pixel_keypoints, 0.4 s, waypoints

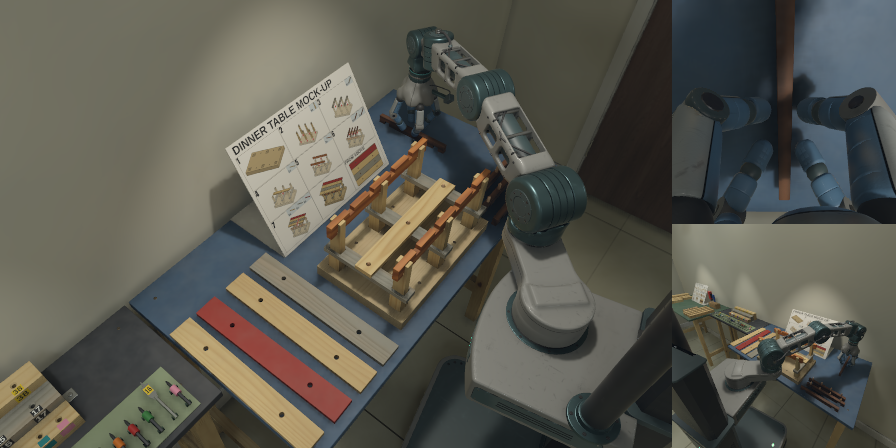R 221 -285 1573, 0 65 76, -100 8 -6, 38, tips 0 -29 158, 29 0 158, 0 28 157, -29 0 158. Base. Camera 1881, 0 -65 -76

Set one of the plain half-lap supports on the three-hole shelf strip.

R579308511586358511563360511t500500500i500500500m500500500r500500500 B500500500
